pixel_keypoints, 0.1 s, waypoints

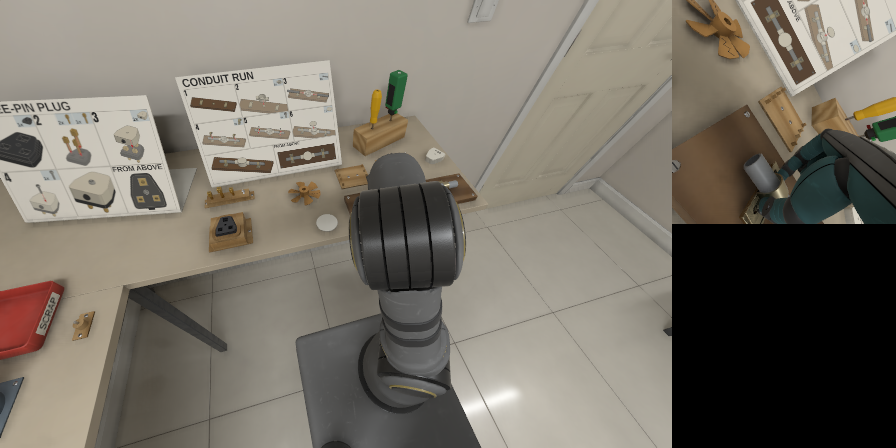R 116 -74 732, 23 55 80, -25 -76 60, 11, tips 14 22 104, 13 54 105, 5 37 53. Base. Head -16 53. Camera 577, 0 -60 -80

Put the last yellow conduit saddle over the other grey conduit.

R537414500543464505540456496t501512497i502490497m500500500 B500499500 E499500
